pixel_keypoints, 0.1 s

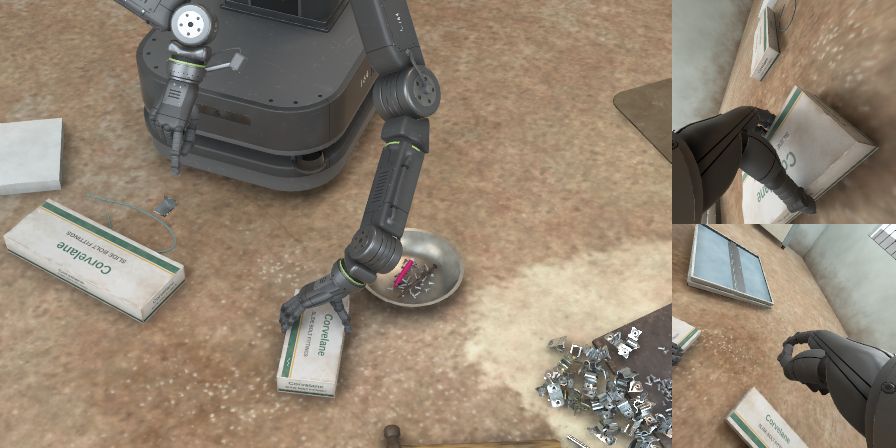R -247 -122 1698, -1 71 71, -36 66 -66, 0, tips 27 66 80, 25 93 102, 5 34 54, -8 32 49, -18 32 46. L -36 183 1866, -5 89 45, 99 11 -10, 81, tips 13 18 100, 17 -97 100, 3 -94 102, -11 -93 101, -23 -88 86. Camera 1482, 1 -71 -71

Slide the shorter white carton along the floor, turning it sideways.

R341300500352382500346393500t500500500i500500500m500500500r500500500l500500500 L473550510492647506441623514t500494502i501510504m500501500r500503501l500500500
